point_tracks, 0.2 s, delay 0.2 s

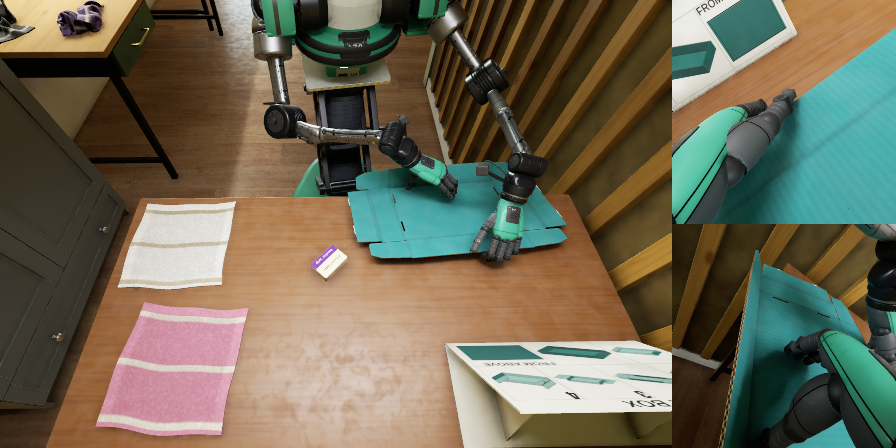R 269 -103 969, 15 56 82, 97 9 -23, 96, tips 15 -13 123, 21 106 124, 3 107 125, -13 107 122, -28 104 102. L 376 50 881, -22 52 82, 7 -83 55, 0, tips 64 -96 80, 23 -81 105, 4 -84 111, -13 -78 106, -32 -69 91. Base. Camera 774, 0 -55 -84
0: (432.5, 157.1, 0.871)
1: (408.2, 185.8, 0.983)
2: (450.0, 188.4, 0.955)
3: (0.015, -0.013, 0.123)
4: (0.021, 0.106, 0.124)
5: (0.003, 0.107, 0.125)
6: (-0.013, 0.107, 0.122)
7: (-0.028, 0.104, 0.102)
10: (509.0, 217.5, 0.782)
11: (478.6, 238.8, 0.886)
12: (479.8, 245.4, 0.875)
13: (0.064, -0.096, 0.080)
14: (0.023, -0.081, 0.105)
15: (0.004, -0.084, 0.111)
16: (-0.013, -0.078, 0.106)
17: (-0.032, -0.069, 0.091)
base: (0.000, 0.000, 0.000)

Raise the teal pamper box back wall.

0: (433.2, 155.7, 0.862)
1: (408.7, 184.9, 0.974)
2: (451.0, 187.3, 0.946)
3: (0.014, -0.012, 0.123)
5: (0.004, 0.107, 0.125)
10: (509.0, 217.6, 0.782)
11: (478.6, 238.9, 0.886)
12: (479.8, 245.5, 0.875)
14: (0.023, -0.080, 0.105)
16: (-0.013, -0.078, 0.105)
